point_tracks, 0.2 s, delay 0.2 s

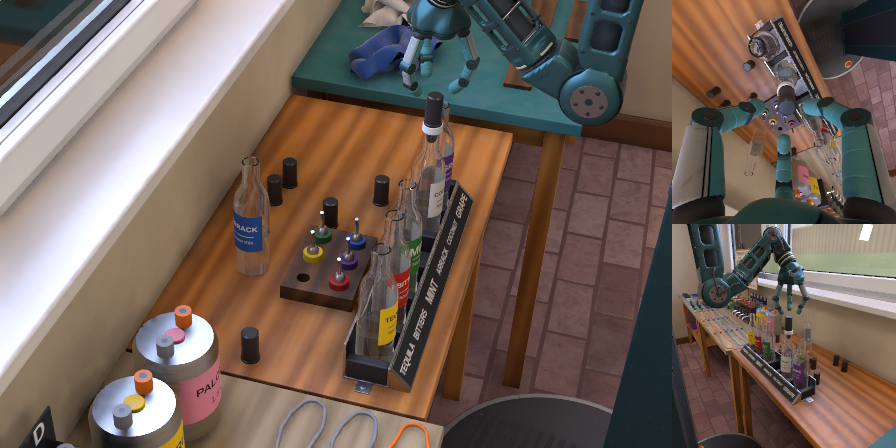R 153 -226 1731, -3 79 61, 20 60 -77, 52, tips 0 -35 152, 30 17 152, -30 17 152. Base. Camera 1174, 3 -80 -60
0: (438.6, 10.0, 1.658)
1: (425.9, 68.1, 1.759)
2: (438.0, 91.0, 1.703)
3: (0.000, -0.035, 0.152)
4: (0.030, 0.017, 0.152)
5: (-0.030, 0.017, 0.152)
base: (0.000, 0.000, 0.000)

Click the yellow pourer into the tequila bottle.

0: (413.5, 14.4, 1.640)
1: (397.7, 73.8, 1.739)
2: (418.4, 95.7, 1.686)
3: (0.000, -0.034, 0.152)
